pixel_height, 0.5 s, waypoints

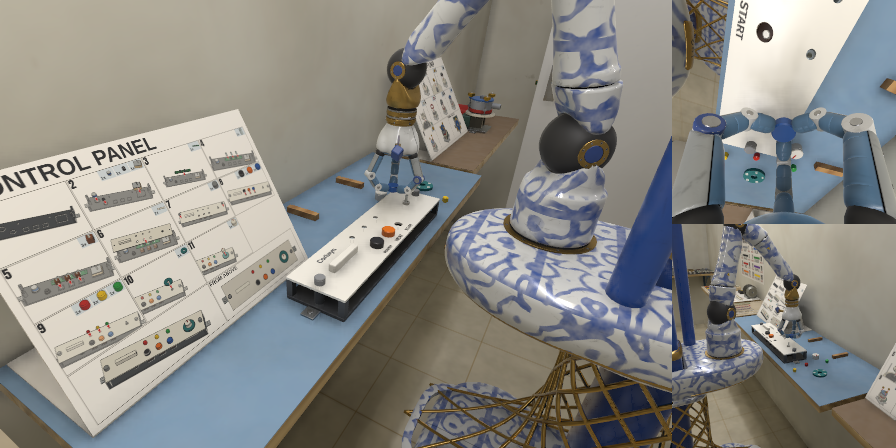R 135 355 818, -1 100 1, -78 -1 63, 21, tips 0 -19 132, 16 9 131, -15 9 132. Base. Camera 433, 2 48 88, 100 -3 0

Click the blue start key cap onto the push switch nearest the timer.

R398219052499503499485t500505497i491495494m509495494 B500500500
